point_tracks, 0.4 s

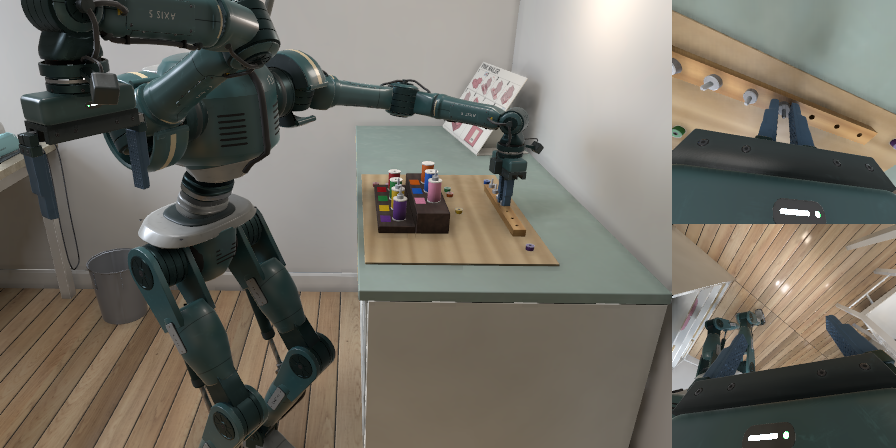R -283 -38 661, 0 92 40, -59 33 -74, 110. L 442 -64 1459, 0 92 40, 15 39 -91, 16. Base. Camera 568, 0 -92 -40
0: (78.0, 88.9, 0.613)
1: (143.1, 176.5, 0.709)
2: (43.8, 207.7, 0.613)
10: (508.7, 154.6, 1.411)
11: (506.1, 201.2, 1.443)
12: (500.3, 196.3, 1.475)
base: (0.000, 0.000, 0.000)

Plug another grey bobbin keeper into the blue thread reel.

0: (78.2, 88.9, 0.613)
1: (143.3, 176.5, 0.709)
2: (44.0, 207.7, 0.613)
10: (506.2, 143.1, 1.400)
11: (503.3, 190.0, 1.433)
12: (498.3, 186.0, 1.461)
